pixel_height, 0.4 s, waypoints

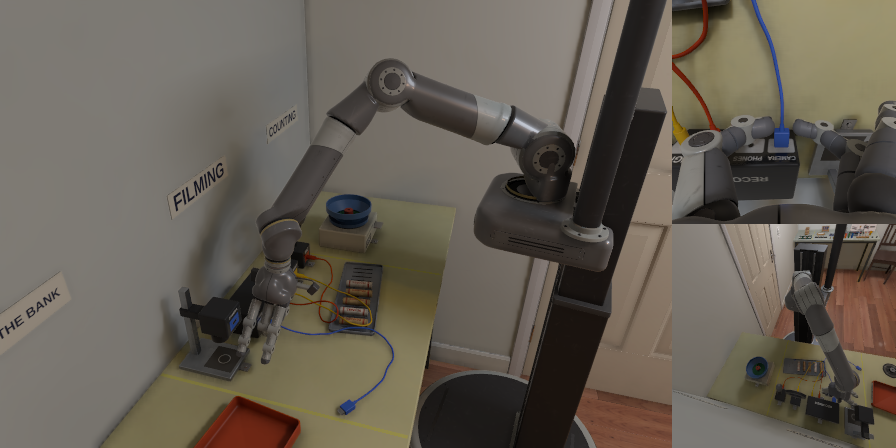R -160 797 913, -10 99 -2, -30 -5 -95, 22, tips 0 -24 159, 30 121 160, 0 21 160, -30 122 159. Base. Camera 834, -1 49 87, 100 1 0

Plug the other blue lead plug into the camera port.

R275325036500500500501t500500499i500504497m500501500r500503497 B500500500
